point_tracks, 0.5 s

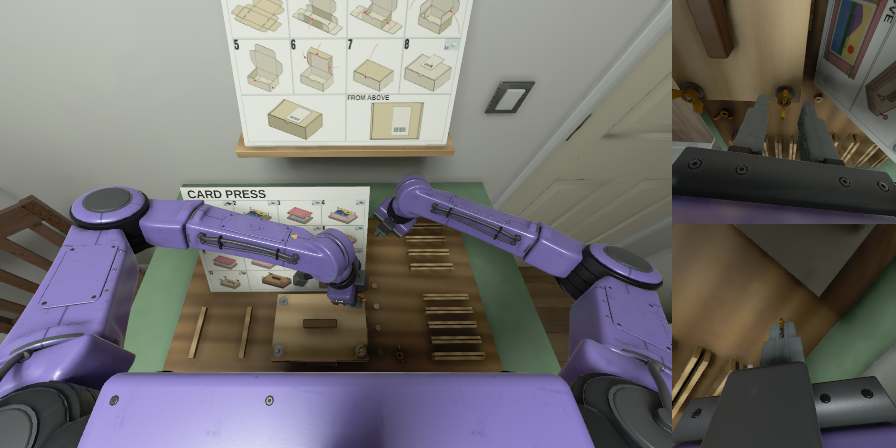R 132 22 748, -20 40 89, -73 -67 13, 3. L 48 169 603, 30 55 78, 17 -83 53, 34. Base. Head 0 57. Camera 703, 0 -54 -84
0: (397.1, 212.6, 0.640)
1: (382.9, 233.0, 0.746)
2: (377.1, 227.8, 0.749)
10: (341.0, 274.2, 0.510)
11: (356.7, 283.5, 0.617)
12: (353.8, 305.7, 0.588)
base: (0.000, 0.000, 0.000)
head: (0.001, 1.000)

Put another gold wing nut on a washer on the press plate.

0: (387.9, 239.2, 0.544)
1: (377.4, 267.6, 0.637)
2: (370.9, 262.8, 0.643)
10: (279.6, 261.4, 0.505)
11: (300.6, 275.5, 0.614)
12: (296.5, 297.2, 0.582)
